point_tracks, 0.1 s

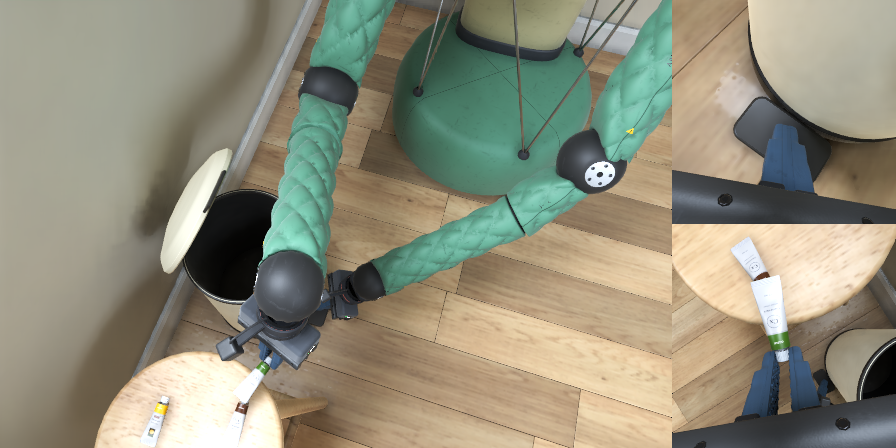R -100 205 800, -20 61 76, -79 -56 24, 11. L -40 206 1307, -58 38 72, -11 -91 39, 0. Camera 1314, 0 -40 -92
0: (279.8, 318.8, 0.708)
1: (278.3, 361.8, 0.796)
2: (262.9, 349.2, 0.804)
10: (347.7, 291.0, 1.221)
11: (318.7, 300.8, 1.311)
12: (319.5, 308.5, 1.303)

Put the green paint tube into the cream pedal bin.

0: (279.7, 318.9, 0.708)
1: (275.4, 359.6, 0.797)
2: (265.6, 351.5, 0.802)
10: (347.7, 291.7, 1.227)
11: (319.0, 301.4, 1.317)
12: (319.8, 309.1, 1.309)
